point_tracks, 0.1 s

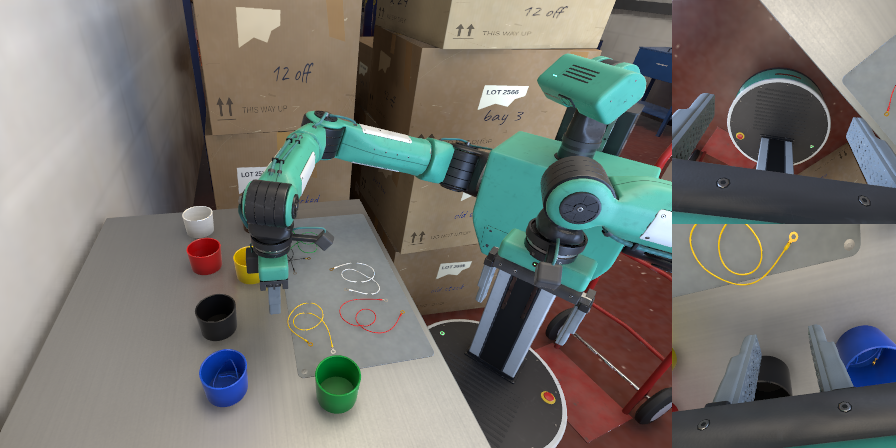R -117 140 717, -6 83 56, 18 56 -81, 40. L 279 134 571, -4 83 56, -75 -39 53, 110. Camera 641, 4 -83 -56
0: (271.2, 246.7, 0.650)
1: (272.6, 286.1, 0.741)
2: (274.0, 308.8, 0.692)
10: (548.1, 249.2, 0.504)
11: (478.6, 290.8, 0.605)
12: (565.9, 335.6, 0.537)

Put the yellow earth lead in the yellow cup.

0: (285.3, 239.9, 0.694)
1: (283.8, 278.1, 0.784)
2: (289.6, 298.4, 0.737)
10: (548.1, 249.1, 0.504)
11: (478.6, 290.7, 0.605)
12: (565.9, 335.6, 0.537)
